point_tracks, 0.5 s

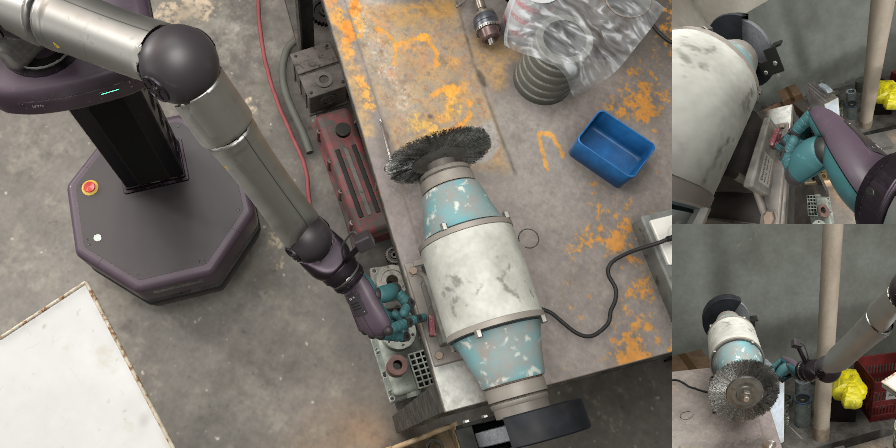R 140 156 1155, 84 15 52, 3 95 -32, 0, tips 21 44 80, 17 47 124, 6 44 75, -10 40 66, -22 39 59. Camera 2088, 1 -33 -94
0: (360.0, 310.6, 1.092)
1: (418.4, 310.6, 1.158)
2: (419.2, 322.4, 1.151)
3: (0.021, 0.044, 0.080)
4: (0.017, 0.047, 0.124)
5: (0.006, 0.044, 0.075)
6: (-0.010, 0.040, 0.066)
7: (-0.022, 0.039, 0.059)

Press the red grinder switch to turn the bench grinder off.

0: (334.1, 314.1, 1.080)
1: (394.6, 313.5, 1.146)
2: (395.4, 325.5, 1.139)
3: (0.021, 0.045, 0.080)
4: (0.016, 0.049, 0.125)
6: (-0.010, 0.040, 0.067)
7: (-0.022, 0.038, 0.060)
